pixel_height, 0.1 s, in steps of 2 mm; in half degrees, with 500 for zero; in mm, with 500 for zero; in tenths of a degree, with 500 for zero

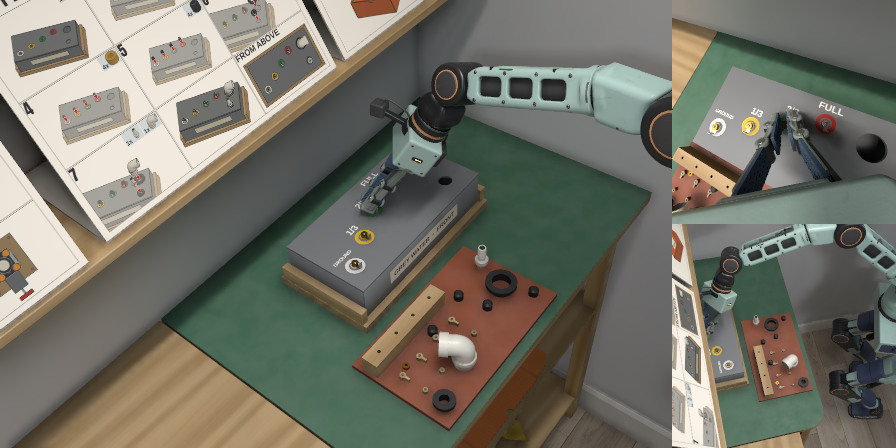R -29 950 980, -53 85 3, 5 0 100, 11. Base. Camera 1871, -7 71 70, 100 10 0

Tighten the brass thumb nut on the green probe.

R371198460500532500490 B500500500
